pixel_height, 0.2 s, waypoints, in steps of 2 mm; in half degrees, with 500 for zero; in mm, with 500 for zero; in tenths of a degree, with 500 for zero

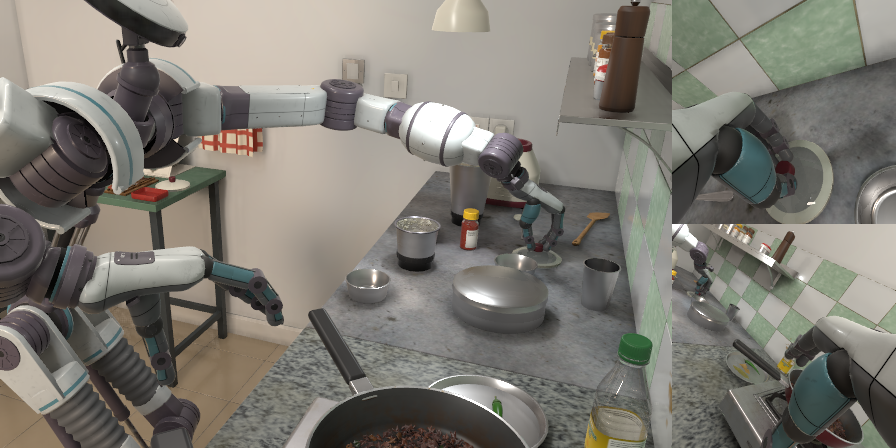R -136 387 614, 45 88 14, 84 -47 27, 119, tips 21 -14 152, 30 130 154, 6 130 155. L 510 580 1376, 0 100 1, -99 0 -16, 15, tips 22 -41 152, 30 -77 154, 6 -76 154. Base. Camera 1523, 1 36 93, 100 -1 0

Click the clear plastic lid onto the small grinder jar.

Rt500500500i500500500m500500500 L537242471500500500485t502477492i499517494m500508497 B500500500
